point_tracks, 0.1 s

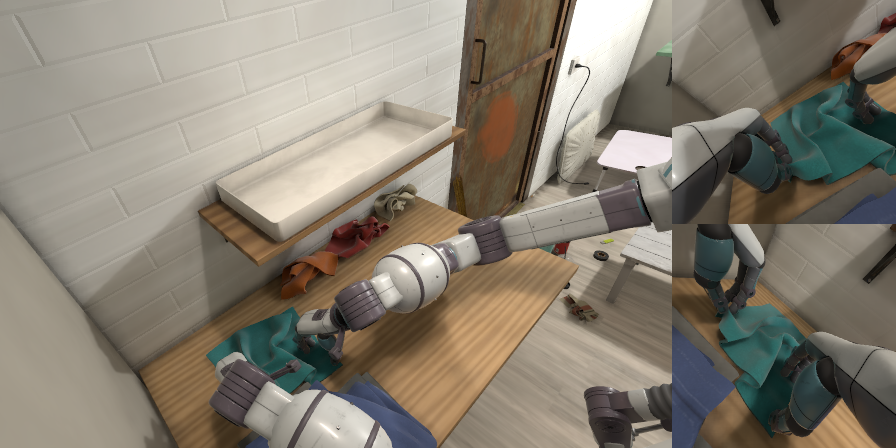R -39 322 935, 10 79 61, -84 -26 47, 59, tips 21 18 153, 30 98 154, 6 98 154. L -199 383 841, 6 76 65, 65 46 -60, 0, tips 23 -53 151, 30 -72 155, 6 -65 152. Base. Camera 844, -11 -78 -61
0: (313.1, 321.5, 0.862)
1: (332.8, 358.1, 0.917)
2: (306.7, 344.9, 0.954)
3: (0.021, 0.018, 0.153)
4: (0.030, 0.098, 0.154)
5: (0.006, 0.098, 0.154)
10: (234.1, 365.9, 0.762)
11: (249.2, 396.1, 0.835)
12: (244.7, 389.6, 0.847)
13: (0.023, -0.053, 0.151)
14: (0.030, -0.072, 0.155)
15: (0.006, -0.065, 0.152)
base: (0.000, 0.000, 0.000)

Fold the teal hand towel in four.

0: (313.5, 323.1, 0.866)
1: (333.1, 359.6, 0.920)
2: (307.0, 346.2, 0.958)
10: (234.1, 366.0, 0.762)
11: (249.2, 396.2, 0.835)
12: (244.7, 389.6, 0.847)
13: (0.025, -0.079, 0.139)
14: (0.029, -0.049, 0.145)
15: (0.006, -0.060, 0.149)
